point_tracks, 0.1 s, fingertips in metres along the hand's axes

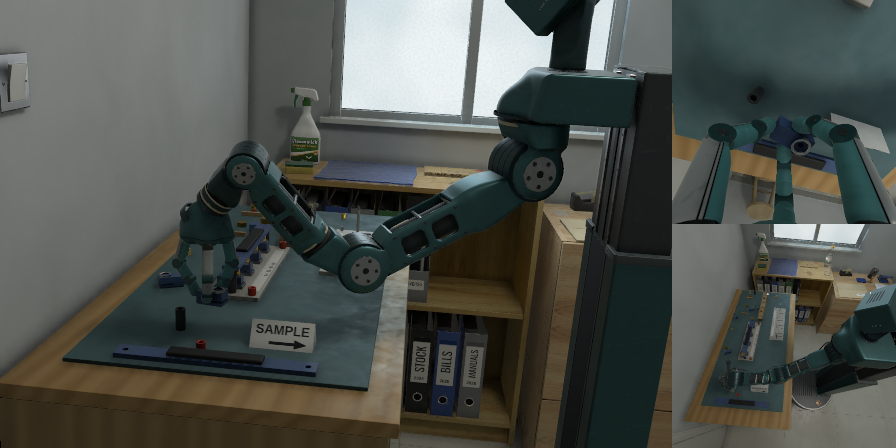R -226 115 1262, -6 96 28, 95 15 -29, 25, tips 0 -20 152, 18 10 152, -19 11 152. Base. Camera 1409, 5 -96 -27
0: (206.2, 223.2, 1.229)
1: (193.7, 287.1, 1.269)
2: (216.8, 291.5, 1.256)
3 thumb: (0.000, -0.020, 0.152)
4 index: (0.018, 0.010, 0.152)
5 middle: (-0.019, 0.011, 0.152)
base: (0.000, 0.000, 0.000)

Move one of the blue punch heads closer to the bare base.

0: (211.6, 223.0, 1.232)
1: (204.1, 287.8, 1.269)
2: (219.4, 290.5, 1.260)
3 thumb: (0.000, -0.018, 0.151)
4 index: (0.011, 0.007, 0.148)
5 middle: (-0.012, 0.007, 0.148)
